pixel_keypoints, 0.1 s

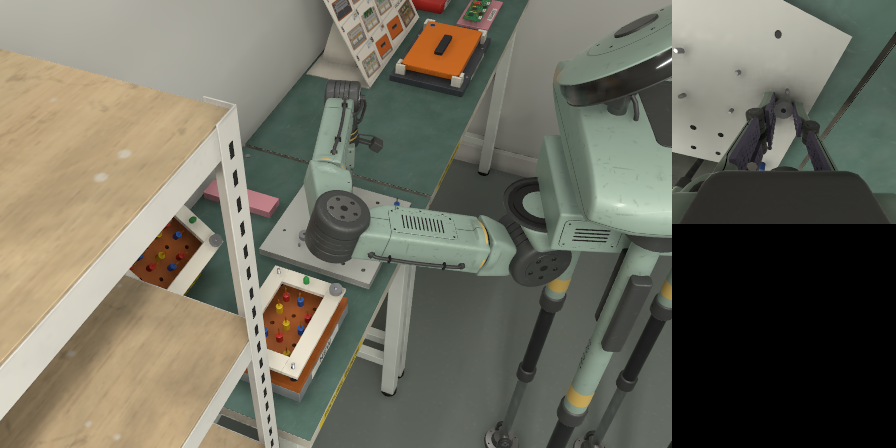R 16 -81 1603, 1 71 70, 4 -70 71, 22. Base. Camera 1094, 0 -71 -71

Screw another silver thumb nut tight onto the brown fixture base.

R506381499506448504506439494 B500500500
